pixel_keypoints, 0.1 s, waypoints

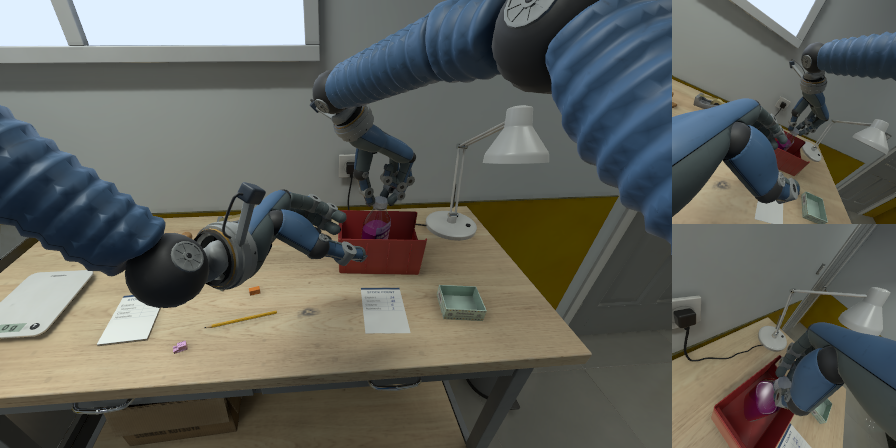R 117 -76 853, 0 84 55, 94 -19 30, 26, tips 26 49 197, 41 99 199, 10 104 200, -19 69 90. L 13 21 591, 84 24 49, 32 52 -79, 84, tips 26 -20 198, 37 -130 199, 7 -130 200, -22 -131 194. Camera 613, 0 -84 -55

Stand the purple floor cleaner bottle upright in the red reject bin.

R546398506537462508548459503t500529491i498489496m500482493r500500500 L447492498517541494497493502t500500500i500500500m500500500
